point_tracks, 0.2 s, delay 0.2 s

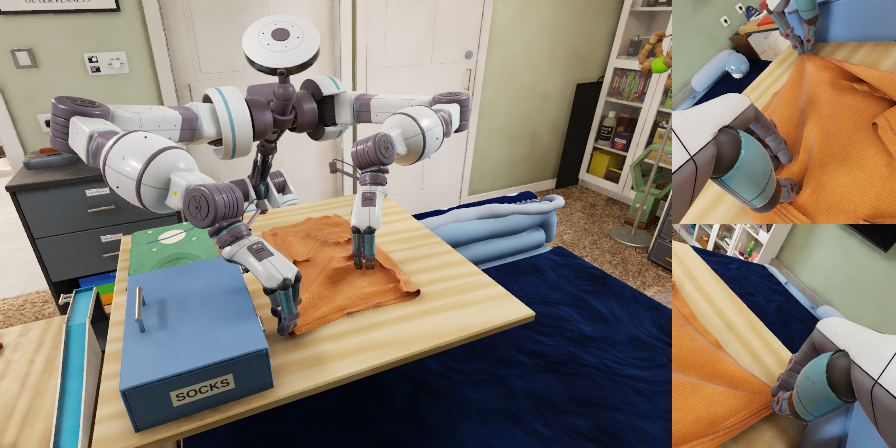R -93 179 769, 15 93 34, 71 14 -69, 0, tips 22 49 154, 30 62 155, 6 63 156. L 64 79 983, 1 89 46, 6 -46 89, 20, tips 22 -39 153, 30 -79 154, 6 -80 154. Base. Camera 1407, -2 -89 -46
0: (272.1, 261.5, 0.727)
1: (281.9, 317.6, 0.775)
2: (288.6, 320.8, 0.762)
3: (0.022, 0.049, 0.154)
4: (0.030, 0.062, 0.155)
5: (0.006, 0.063, 0.156)
10: (362.6, 210.8, 0.929)
11: (361.9, 252.1, 1.001)
12: (361.7, 260.8, 0.966)
13: (0.022, -0.039, 0.153)
14: (0.030, -0.079, 0.154)
15: (0.006, -0.080, 0.154)
base: (0.000, 0.000, 0.000)

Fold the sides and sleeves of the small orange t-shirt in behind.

0: (271.6, 263.2, 0.724)
1: (281.7, 319.7, 0.772)
2: (288.3, 323.0, 0.758)
3: (0.022, 0.055, 0.153)
4: (0.029, 0.059, 0.154)
5: (0.006, 0.060, 0.154)
10: (362.8, 212.8, 0.931)
11: (362.0, 253.4, 1.005)
12: (361.9, 262.8, 0.968)
13: (0.022, -0.038, 0.153)
14: (0.030, -0.079, 0.155)
